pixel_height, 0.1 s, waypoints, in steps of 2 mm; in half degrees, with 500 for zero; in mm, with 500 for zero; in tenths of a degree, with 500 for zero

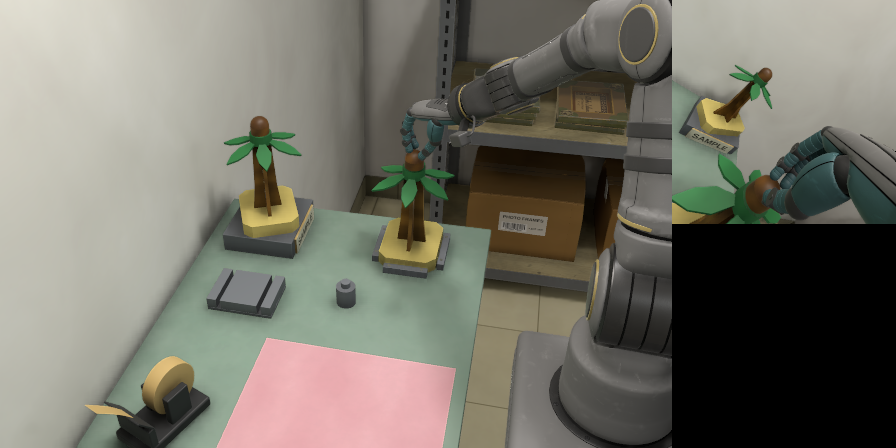R 108 619 1034, -18 97 19, -69 -26 68, 10, tips 13 28 105, 18 50 105, 3 51 104. Base. Camera 1586, -2 59 81, 100 3 0

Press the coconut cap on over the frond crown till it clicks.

R416157476498500500499t500500500i500500500m500499501 B500501500
